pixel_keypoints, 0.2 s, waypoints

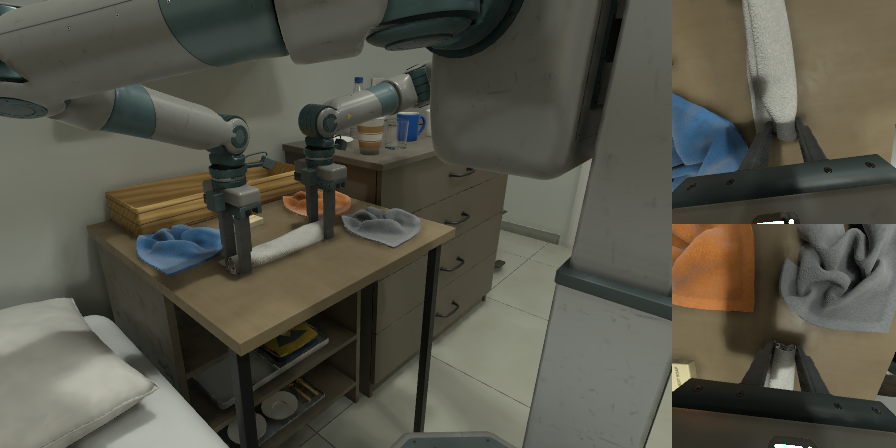R -36 16 1014, 1 93 37, 72 25 -65, 40. L -199 79 856, 1 93 37, 72 25 -65, 40. Base. Camera 1160, -1 -93 -37

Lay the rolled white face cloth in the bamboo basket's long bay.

R483438500477504498492513502 L396473500409562503395550498 B500500500
